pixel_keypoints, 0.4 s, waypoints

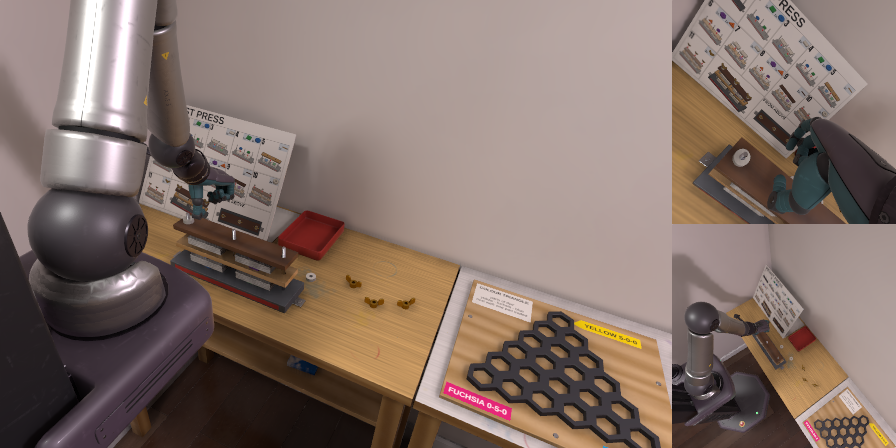R -281 -30 979, -7 82 57, 31 -52 80, 23, tips 17 20 107, 17 73 107, 6 43 72, -10 41 62, -22 40 57. Base. Camera 700, 8 -83 -56

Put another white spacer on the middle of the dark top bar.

R439425494440505491437487497t500500499i500500500m500500502r500499503l500499503 B500500500
